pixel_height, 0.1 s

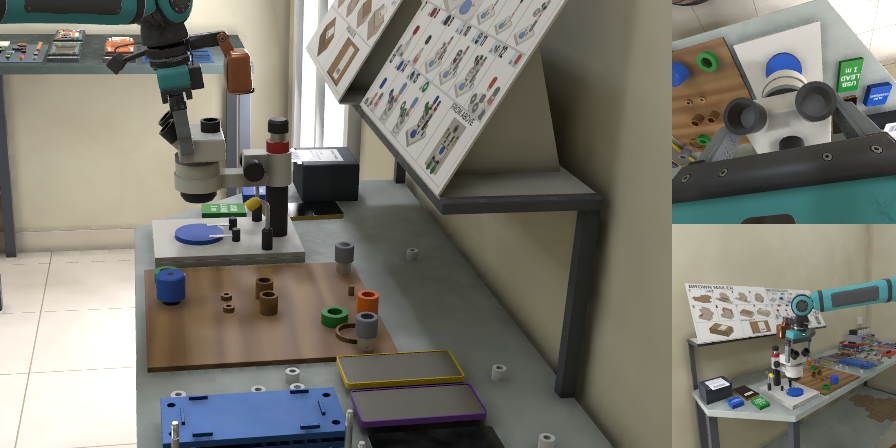R -225 447 1554, 16 99 2, -19 1 98, 100. Camera 637, 1 35 94, 100 -4 0

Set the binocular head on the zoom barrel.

R184137190500500500510
